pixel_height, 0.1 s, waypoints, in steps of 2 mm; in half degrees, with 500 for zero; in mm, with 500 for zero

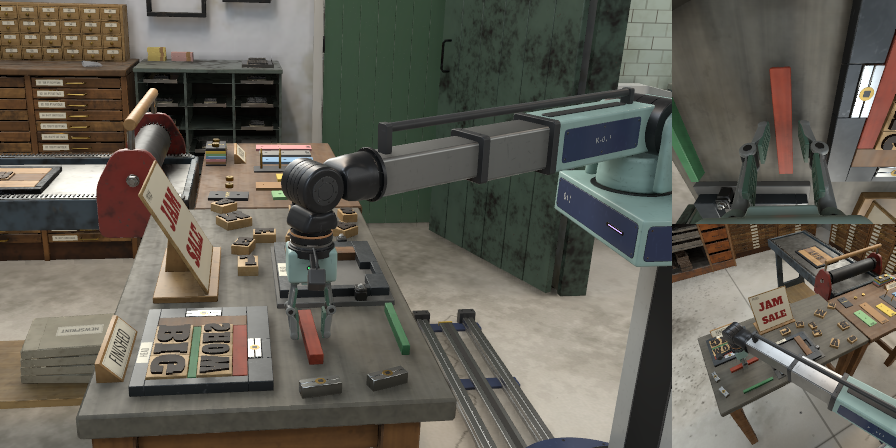R -26 511 999, 0 100 0, -99 0 -15, 36. Camera 1395, 1 32 95, 100 -3 0

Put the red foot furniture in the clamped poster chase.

R309326442500500500474
